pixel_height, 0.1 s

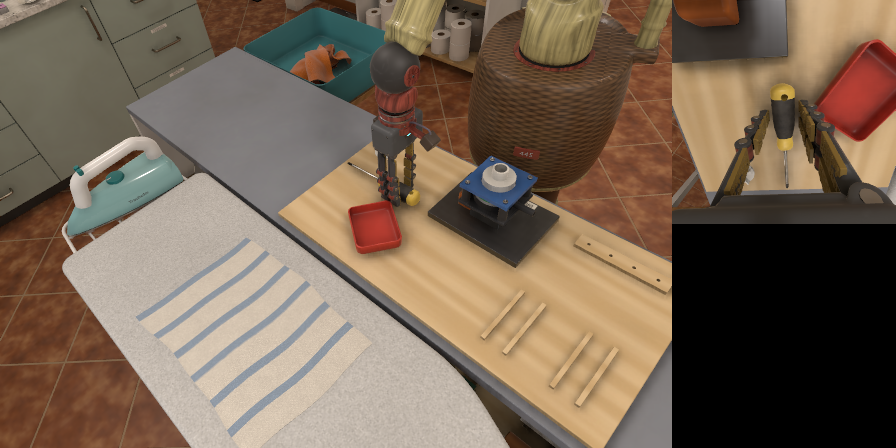R 51 709 712, 1 100 0, -72 1 -70, 44. Camera 747, -9 75 66, 99 12 0

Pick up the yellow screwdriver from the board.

R398187035499500501500
